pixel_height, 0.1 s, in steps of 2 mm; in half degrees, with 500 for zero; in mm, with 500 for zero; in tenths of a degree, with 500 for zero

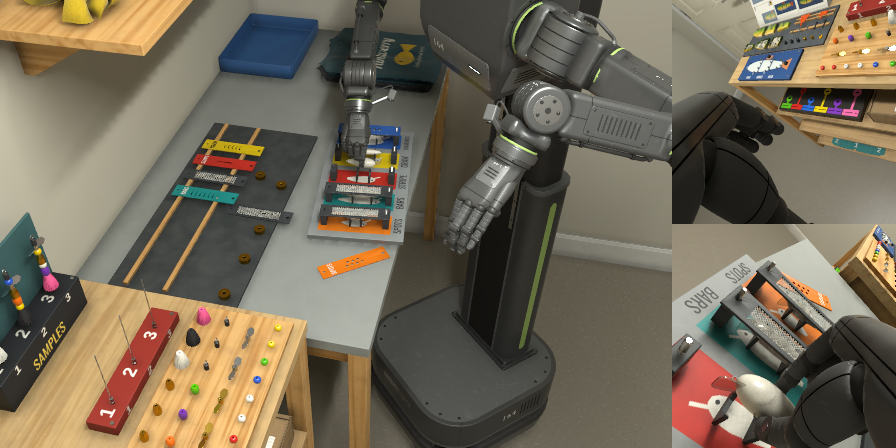R 40 1074 1412, 1 100 -4, -12 -4 -99, 11, tips 13 22 105, 13 53 105, 5 38 53, -9 36 47, -18 35 43. L 192 757 830, 0 100 0, 77 0 64, 81, tips 13 10 103, 18 -89 104, 3 -90 105, -11 -90 102, -24 -88 86. Base. Camera 1963, -1 67 74, 100 2 0

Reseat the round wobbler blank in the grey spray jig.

R361162443499500501489t501512497i502489497r500500500l500500500 L473225603 B500500500
